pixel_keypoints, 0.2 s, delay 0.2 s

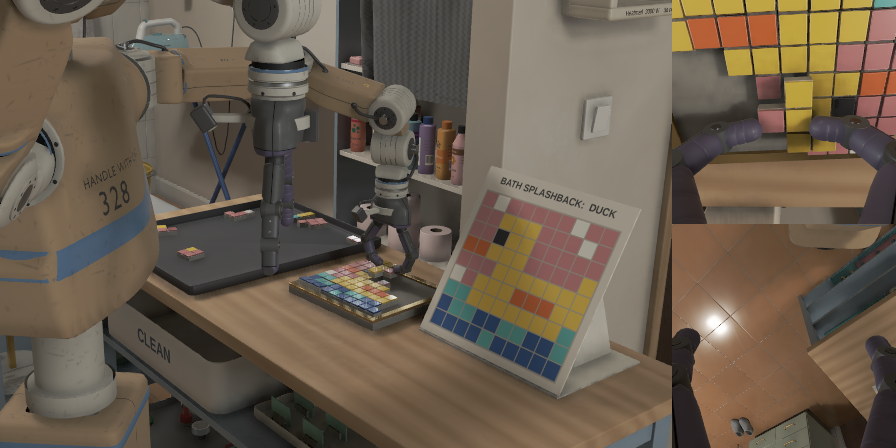R -60 12 1007, -1 95 32, 6 -31 95, 126, tips 0 -74 146, 0 74 147. L 97 86 1789, -2 95 32, -65 -25 71, 32, tips 0 26 130, 0 -23 131. Base. Camera 688, 1 -95 -32

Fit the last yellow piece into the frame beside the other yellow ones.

R442347500i500500500 L553479500544566498558575503t500495498i500509497 B500500500
